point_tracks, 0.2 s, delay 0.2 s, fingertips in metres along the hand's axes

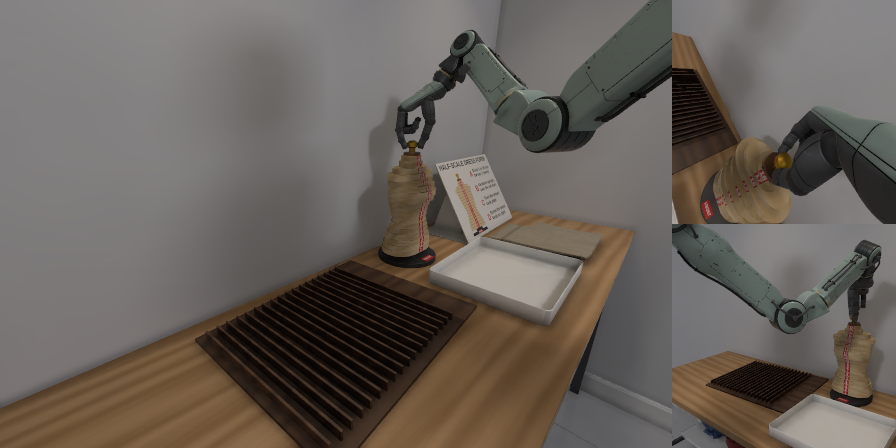R 220 -232 883, 2 95 31, -96 -7 27, 11, tips 17 36 148, 24 79 150, 9 53 90, -13 50 80. Camera 416, -2 -95 -31
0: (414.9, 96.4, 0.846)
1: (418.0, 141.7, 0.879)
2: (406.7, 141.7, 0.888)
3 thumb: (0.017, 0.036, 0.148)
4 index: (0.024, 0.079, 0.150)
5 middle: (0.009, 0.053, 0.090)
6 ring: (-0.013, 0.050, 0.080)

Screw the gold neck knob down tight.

0: (415.1, 96.4, 0.846)
1: (419.6, 141.7, 0.879)
2: (405.5, 141.7, 0.889)
3 thumb: (0.020, 0.031, 0.148)
4 index: (0.021, 0.085, 0.149)
6 ring: (-0.013, 0.050, 0.079)
